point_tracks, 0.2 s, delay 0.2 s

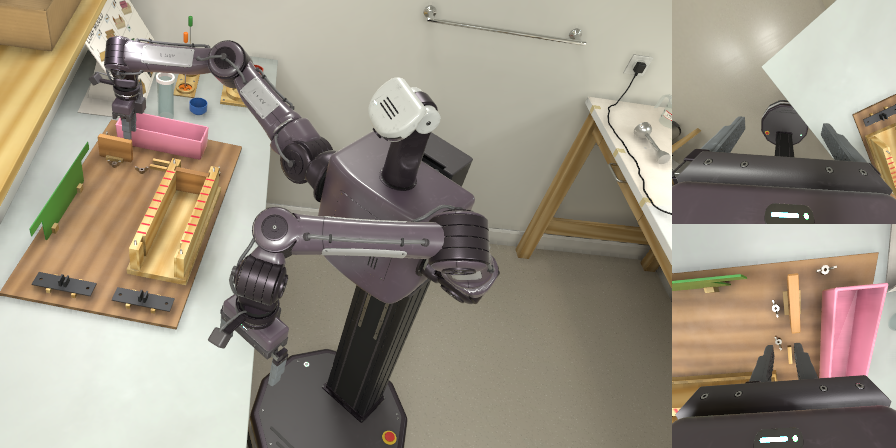R -577 -261 1771, -17 70 69, 11 -68 72, 28. L -150 231 1108, -17 70 69, -74 -55 38, 110. Base. Camera 1280, 17 -70 -69
0: (126.3, 93.7, 1.688)
1: (125.9, 134.9, 1.753)
2: (131.8, 125.0, 1.788)
10: (255.2, 313.3, 1.025)
11: (224.6, 331.7, 1.132)
12: (275.7, 378.8, 1.083)
base: (0.000, 0.000, 0.000)

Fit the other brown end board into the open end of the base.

0: (115.8, 90.6, 1.699)
1: (115.7, 131.4, 1.766)
2: (121.8, 121.6, 1.800)
10: (255.4, 313.4, 1.025)
11: (224.8, 331.8, 1.132)
12: (275.8, 378.9, 1.083)
